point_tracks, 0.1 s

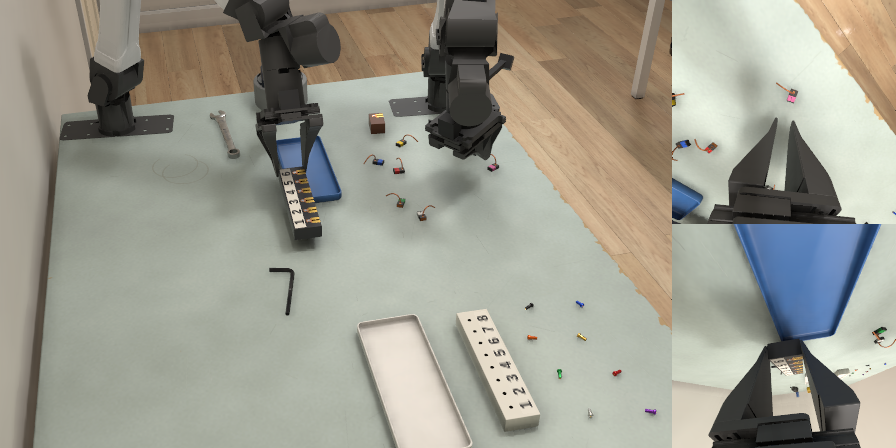R -71 -88 1309, 12 99 8, 98 -14 17, 40. L 233 -117 1339, 10 73 67, 73 40 -55, 17. Camera 731, -2 -81 -58
0: (279.4, 89.6, 1.299)
1: (270.4, 169.2, 1.304)
2: (308.1, 164.4, 1.314)
10: (482.0, 86.3, 1.259)
11: (490.7, 153.9, 1.329)
12: (471.4, 145.7, 1.350)

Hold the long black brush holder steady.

0: (277.0, 79.9, 1.327)
1: (257.6, 155.4, 1.340)
2: (292.2, 156.7, 1.337)
10: (484.5, 89.2, 1.270)
11: (493.1, 156.5, 1.339)
12: (475.3, 147.5, 1.361)
